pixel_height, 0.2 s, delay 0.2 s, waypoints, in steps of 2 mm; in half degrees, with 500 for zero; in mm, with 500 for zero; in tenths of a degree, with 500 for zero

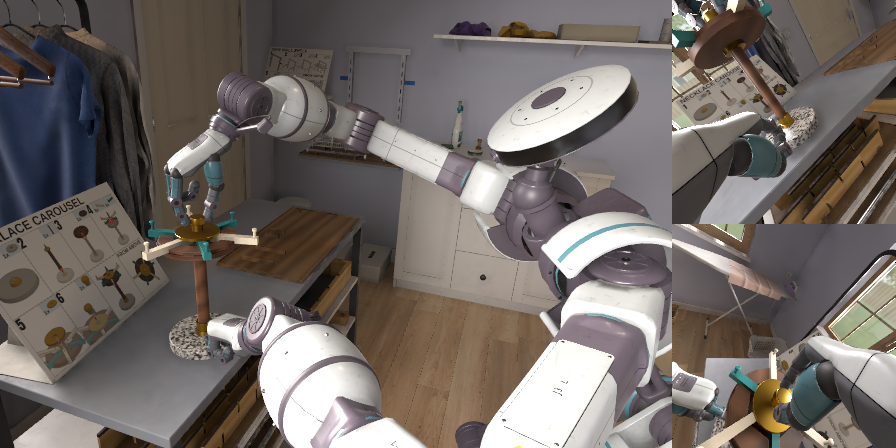R -264 355 907, -1 100 -1, -85 -1 -52, 12, tips 19 35 154, 24 80 155, 9 55 88. L -194 638 799, -20 97 17, 76 26 -60, 0, tips 45 -96 117, 40 -136 150, 8 -50 80. Base. Camera 1469, 1 37 93, 100 -4 0

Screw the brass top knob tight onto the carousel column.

R195214557500500500506t499497499i502506500m500500500 L226372409496499496500t500500501i498514504m500500500 B500500500
